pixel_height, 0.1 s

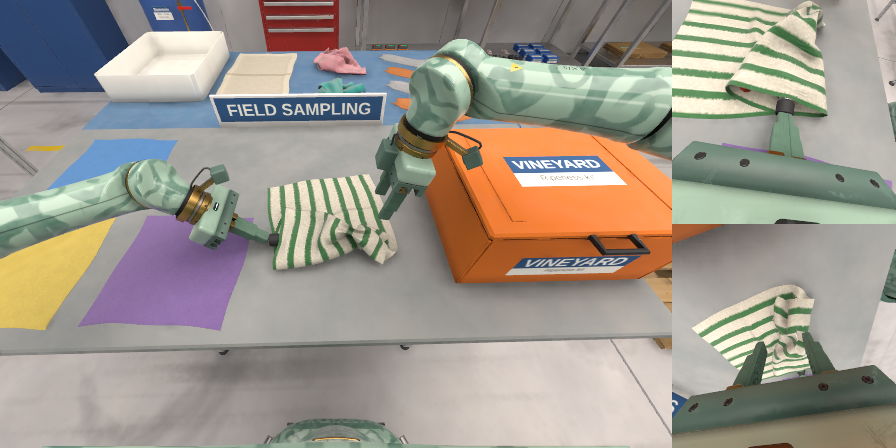R 87 349 331, -24 97 0, 0 0 -100, 50. L -154 442 318, 72 70 1, 1 0 -100, 0. Base. Head 0 52. Camera 470, 0 78 62, 100 0 0

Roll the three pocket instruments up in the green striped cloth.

L265235028500500500501
